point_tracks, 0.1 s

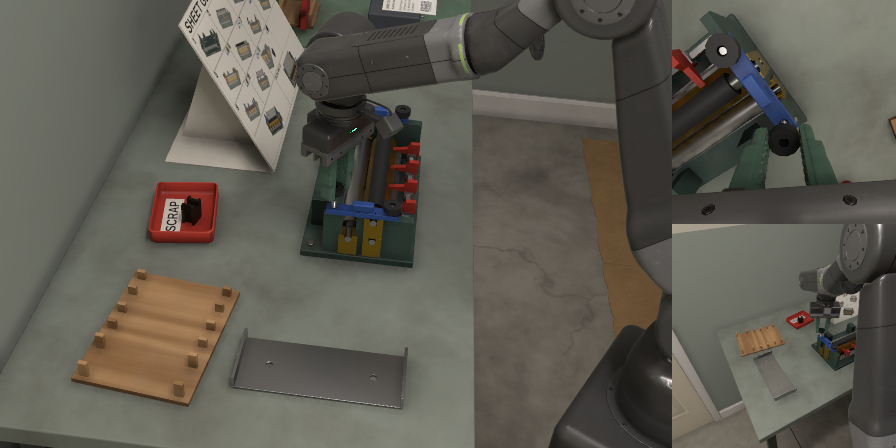R -1 -55 1291, -5 78 63, -59 48 -64, 26. Base. Camera 901, 5 -78 -63
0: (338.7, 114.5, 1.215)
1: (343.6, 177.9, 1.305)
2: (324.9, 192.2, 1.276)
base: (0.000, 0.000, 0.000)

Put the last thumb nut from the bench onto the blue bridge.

0: (337.8, 121.4, 1.223)
1: (337.8, 187.9, 1.305)
2: (329.4, 194.3, 1.292)
